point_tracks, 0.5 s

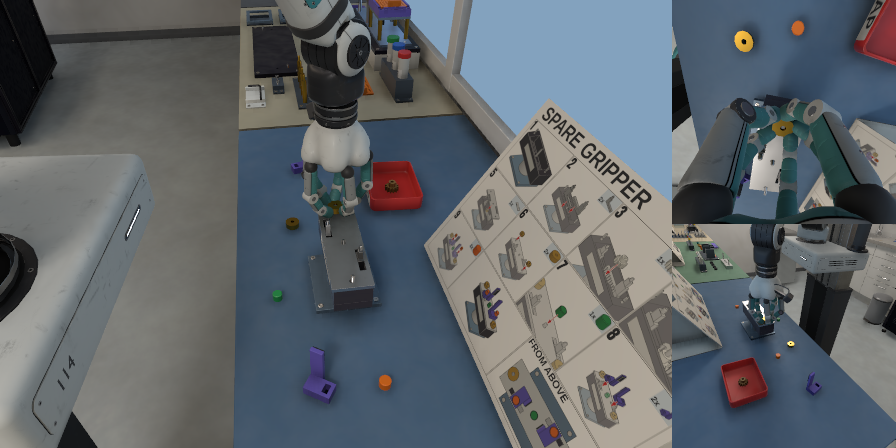R 0 -32 744, 0 77 64, 84 35 -42, 17, tips 0 -17 145, 11 -11 145, 12 10 146, -2 17 145, -18 -2 146. Camera 548, 0 -77 -64
0: (335.0, 136.6, 0.667)
1: (325.4, 199.2, 0.751)
2: (344.7, 207.0, 0.736)
3: (0.000, -0.017, 0.145)
4: (0.011, -0.011, 0.145)
5: (0.012, 0.010, 0.146)
6: (-0.002, 0.017, 0.145)
7: (-0.018, -0.002, 0.146)

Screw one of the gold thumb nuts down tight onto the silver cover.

0: (334.7, 137.1, 0.666)
1: (335.4, 199.6, 0.751)
2: (334.2, 207.8, 0.734)
3: (0.001, -0.006, 0.139)
4: (0.003, 0.009, 0.137)
5: (-0.008, 0.003, 0.136)
6: (-0.008, -0.006, 0.136)
7: (0.004, -0.010, 0.135)
